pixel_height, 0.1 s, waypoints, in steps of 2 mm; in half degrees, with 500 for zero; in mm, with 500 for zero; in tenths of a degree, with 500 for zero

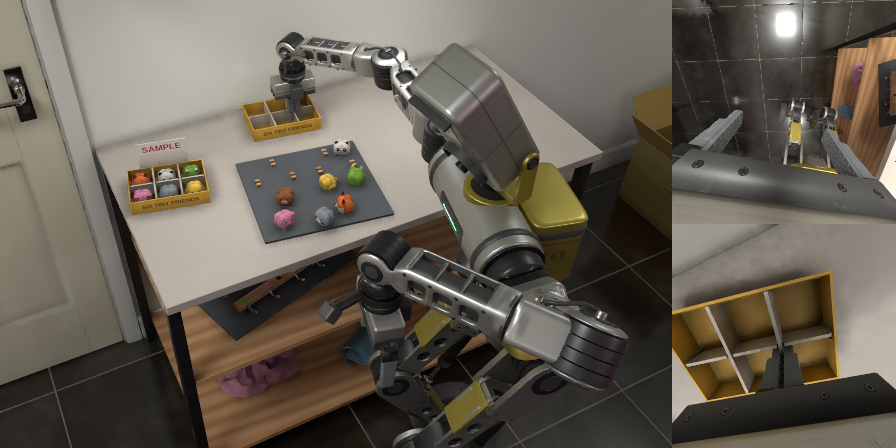R -102 1197 1675, 0 100 1, 95 0 33, 3. L 75 962 717, 0 100 0, -21 0 98, 110. Base. Camera 2028, 1 69 72, 100 -1 0

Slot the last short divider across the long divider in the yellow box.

R293116412500500500497 L376347533 B500500500
